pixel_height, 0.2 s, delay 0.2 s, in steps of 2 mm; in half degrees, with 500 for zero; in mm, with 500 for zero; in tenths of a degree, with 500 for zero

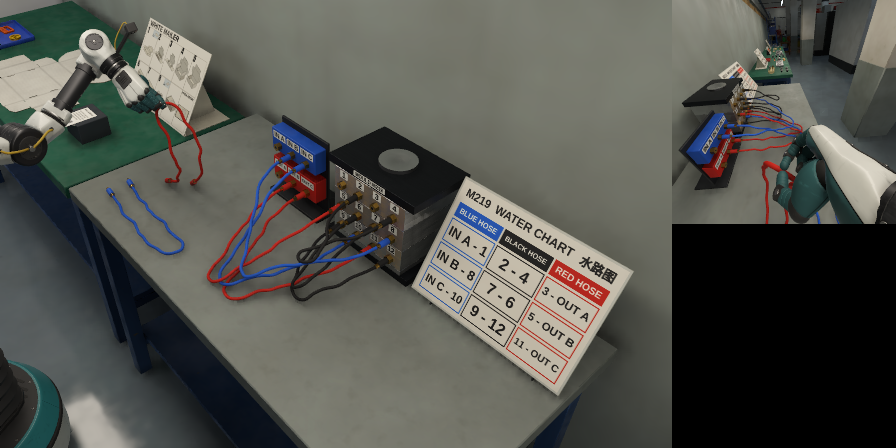R -441 840 1502, 59 77 23, 36 0 -93, 0, tips 17 34 107, 19 51 109, 7 45 62, -10 43 56, -22 42 51. Base. Camera 2010, 1 64 77, 100 -1 0

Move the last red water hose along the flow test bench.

R178136563499500504500t501510494i502489492m500499500r500500500l500500500
